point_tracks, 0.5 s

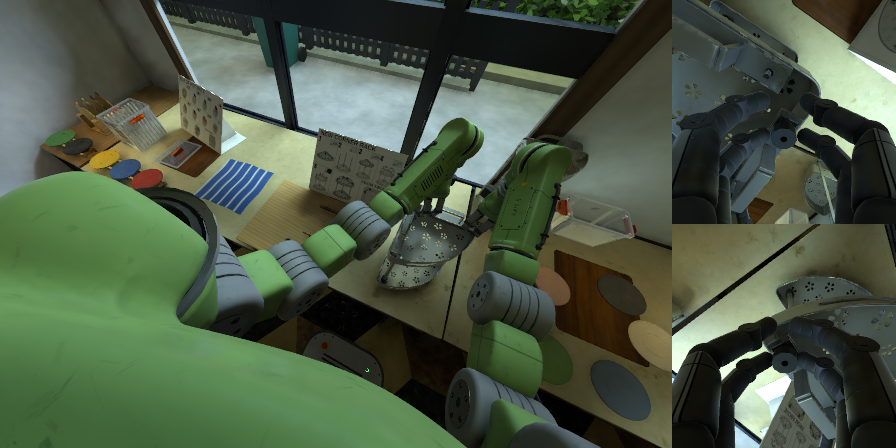R 428 8 681, 1 53 85, -84 47 -28, 9, tips 18 -13 146, 18 12 145, -18 19 146, -18 -18 147. L 280 -56 720, 1 53 85, -5 -85 53, 25, tips 18 20 147, 18 -20 147, -18 -21 146, -18 21 146. Base. Camera 901, 0 -53 -85
0: (500.3, 201.6, 0.579)
1: (479.1, 223.4, 0.685)
2: (472.7, 227.9, 0.677)
3: (0.018, -0.013, 0.146)
4: (0.018, 0.012, 0.145)
5: (-0.018, 0.019, 0.146)
6: (-0.018, -0.018, 0.147)
10: (436.2, 179.6, 0.618)
11: (420.3, 200.1, 0.732)
12: (423.9, 211.2, 0.708)
13: (0.018, 0.020, 0.147)
14: (0.018, -0.020, 0.147)
15: (-0.018, -0.021, 0.146)
16: (-0.018, 0.021, 0.146)
base: (0.000, 0.000, 0.000)

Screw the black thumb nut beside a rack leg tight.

0: (499.2, 202.2, 0.578)
1: (481.4, 224.1, 0.684)
2: (467.8, 228.4, 0.676)
3: (0.018, -0.023, 0.146)
4: (0.018, 0.023, 0.147)
5: (-0.018, 0.023, 0.146)
6: (-0.018, -0.023, 0.146)
10: (437.0, 180.9, 0.616)
11: (420.9, 204.0, 0.723)
12: (424.6, 209.6, 0.711)
13: (0.018, 0.009, 0.144)
14: (0.018, -0.005, 0.142)
15: (-0.018, -0.006, 0.142)
16: (-0.018, 0.007, 0.142)
